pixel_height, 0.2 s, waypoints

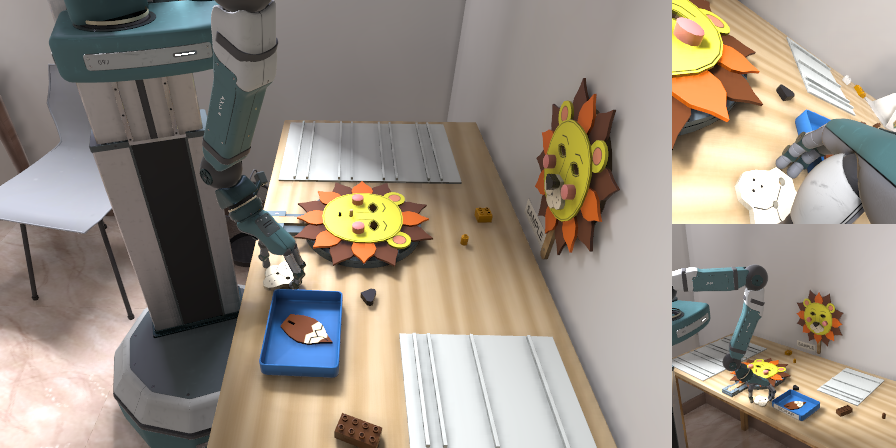R -109 681 701, 1 100 0, 78 -1 -62, 65, tips 15 5 124, 24 85 125, 6 86 125. Base. Camera 695, 0 62 78, 100 0 0

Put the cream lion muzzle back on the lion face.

R280271013500500500481t500505500i500494500m500494500 B500500500
